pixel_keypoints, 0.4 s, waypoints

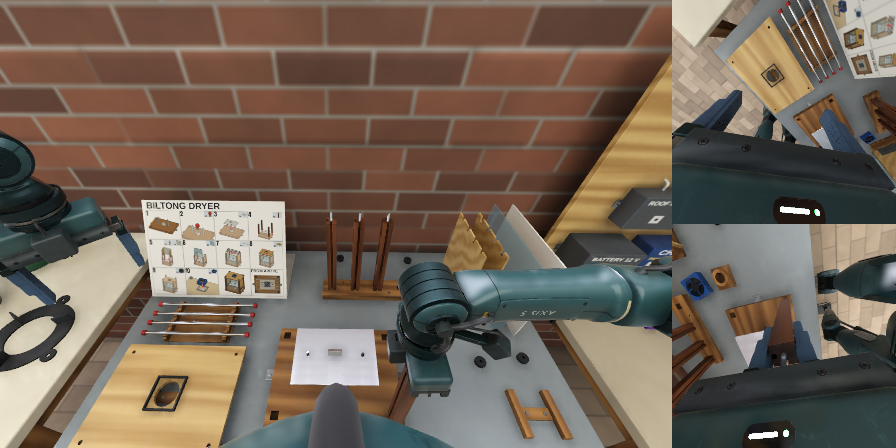R 127 240 426, 11 77 63, -2 64 -77, 26. L -388 83 430, 0 76 65, 77 -41 48, 110. Base. Head 0 40. Camera 712, 0 -77 -64

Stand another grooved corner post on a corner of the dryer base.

R585666500574692515582756483 L207490498304548498207609499 B500500500 E500500
